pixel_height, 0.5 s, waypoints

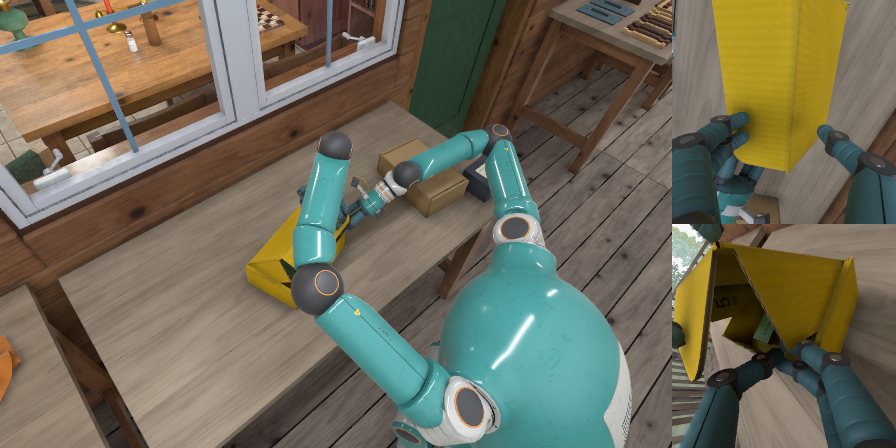R 43 904 695, -75 56 -36, 0 54 84, 0, tips 0 -9 144, 12 4 146, -12 -2 143. L -7 808 665, -13 99 6, -84 -14 52, 75, tips 0 46 146, 12 -46 146, -12 -47 146. Base. Camera 1006, 3 79 62, 100 -4 0

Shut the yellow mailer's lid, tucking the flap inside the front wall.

R337230093499500499500t500500499i500499500m500509503 L314216175488500480498t500500500i500502501m500502501 B500500500
